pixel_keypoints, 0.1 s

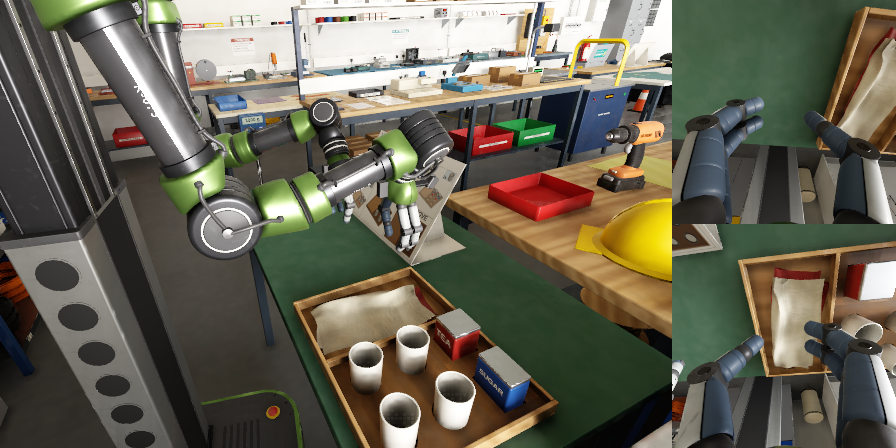R 129 26 764, 4 88 48, 39 42 -82, 45, tips 0 -32 145, 12 30 147, -12 31 147. L 14 -31 923, 5 88 47, 39 42 -82, 45, tips 0 31 145, 12 -30 147, -12 -31 147. Base. Camera 579, -4 -88 -47

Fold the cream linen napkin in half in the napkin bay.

done
